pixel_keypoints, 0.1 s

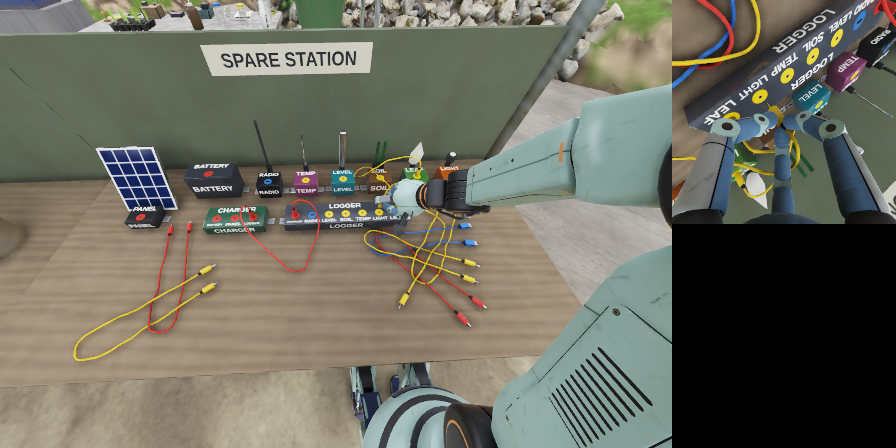R 137 -67 641, -42 -4 91, -45 -86 -25, 8, tips 0 -17 146, 9 2 144, -9 2 144. Base. Head -3 54. Camera 581, 0 -58 -81

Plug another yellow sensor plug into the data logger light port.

R577459503548469501545460505t500501500i489500495m511499495 E500499
